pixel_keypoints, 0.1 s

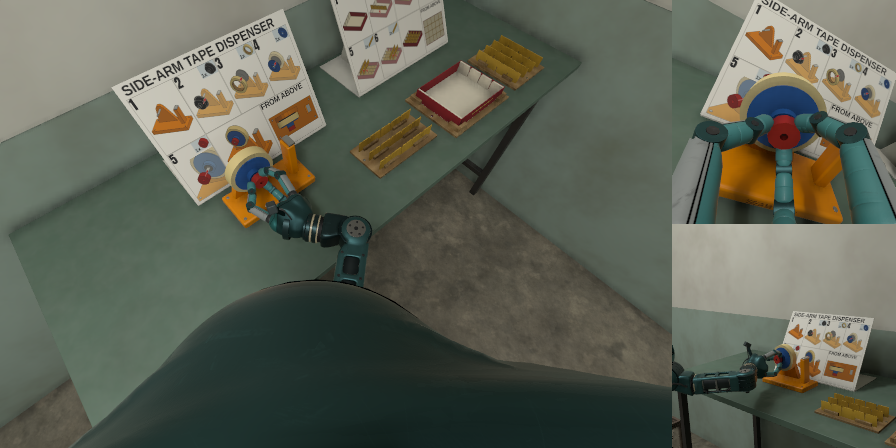R -166 -93 728, -65 -67 36, 76 -53 38, 26, tips 0 -21 151, 18 11 152, -18 11 152. Base. Camera 706, 0 -48 -88

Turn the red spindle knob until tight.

R457489500419438496431435504t500521489i471484481m528484481 B500500500
